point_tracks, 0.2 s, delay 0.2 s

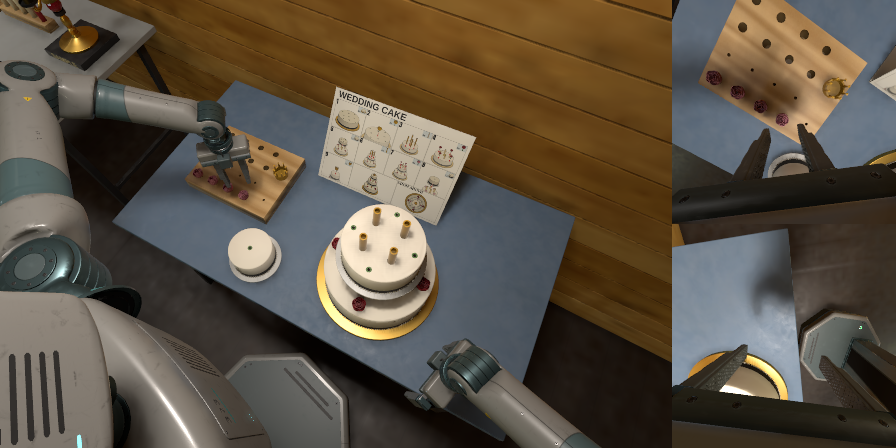R 214 340 900, -7 35 93, -69 66 -30, 128. L -288 -128 1156, 3 45 89, 98 -20 7, 48. Base. Camera 1116, -3 -44 -90
0: (446.5, 372.3, 0.787)
1: (448.7, 347.7, 0.922)
2: (408.3, 397.6, 0.878)
10: (225.2, 154.6, 1.049)
11: (248.3, 177.0, 1.159)
12: (225.2, 181.6, 1.154)
base: (0.000, 0.000, 0.000)

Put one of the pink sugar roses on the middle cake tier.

0: (446.6, 372.2, 0.788)
1: (448.8, 347.7, 0.922)
2: (408.4, 397.5, 0.878)
10: (228.5, 164.4, 1.093)
11: (250.3, 184.4, 1.203)
12: (228.3, 190.0, 1.197)
